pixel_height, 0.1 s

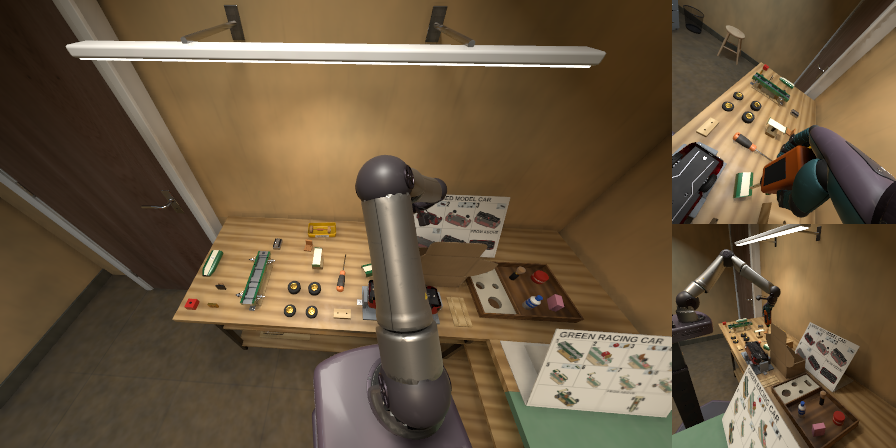R 180 637 533, 0 100 -3, -99 0 16, 35, tips 2 21 123, 22 68 125, 6 74 125, -13 67 122, -28 103 103. Base. Camera 926, 0 73 68, 100 0 0

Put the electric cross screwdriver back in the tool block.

R385225274500505500485t505531491i498483494m499488497r501494498l500500500 B500500500
